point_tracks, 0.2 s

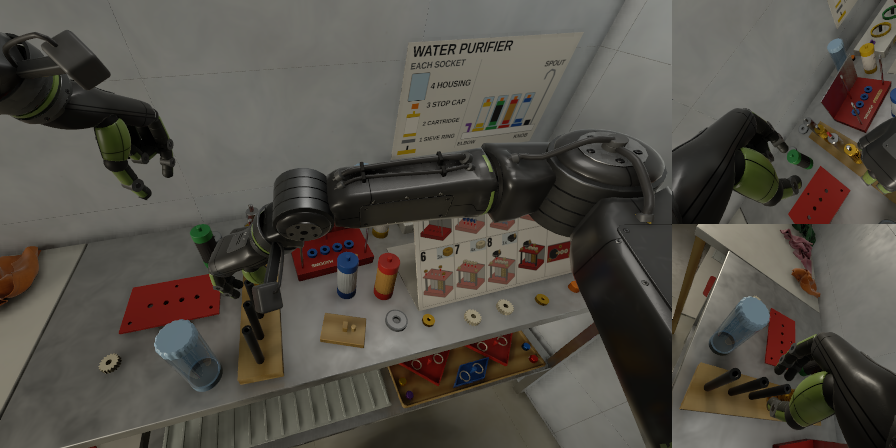R -141 106 470, 1 64 77, -99 -8 8, 29, tips 15 25 124, 24 69 126, 6 69 125, -10 40 66, -21 39 59. L -244 -61 390, 0 72 69, -20 68 -70, 19, tips 15 -23 125, 15 -70 125, 6 -43 75, -10 -40 66, -22 -39 59. Base. Head 2 43. Camera 1402, 0 -72 -69
0: (226.7, 245.7, 0.378)
1: (263.2, 289.7, 0.468)
2: (233.9, 286.7, 0.472)
3: (0.015, 0.025, 0.124)
4: (0.024, 0.069, 0.126)
5: (0.006, 0.069, 0.125)
6: (-0.010, 0.040, 0.066)
7: (-0.021, 0.039, 0.059)
10: (104.6, 83.5, 0.306)
11: (144.3, 185.9, 0.376)
12: (162.9, 169.5, 0.403)
13: (0.015, -0.023, 0.125)
14: (0.015, -0.070, 0.125)
15: (0.006, -0.043, 0.075)
16: (-0.010, -0.040, 0.066)
17: (-0.022, -0.039, 0.059)
base: (0.000, 0.000, 0.000)
head: (0.031, 0.759)

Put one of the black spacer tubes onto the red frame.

0: (226.5, 248.4, 0.380)
1: (262.8, 291.7, 0.471)
2: (233.7, 288.7, 0.475)
3: (0.015, 0.025, 0.125)
4: (0.024, 0.068, 0.125)
5: (0.006, 0.068, 0.125)
7: (-0.022, 0.039, 0.059)
10: (104.6, 83.5, 0.306)
11: (144.3, 185.8, 0.376)
12: (162.9, 169.4, 0.403)
17: (-0.021, -0.039, 0.059)
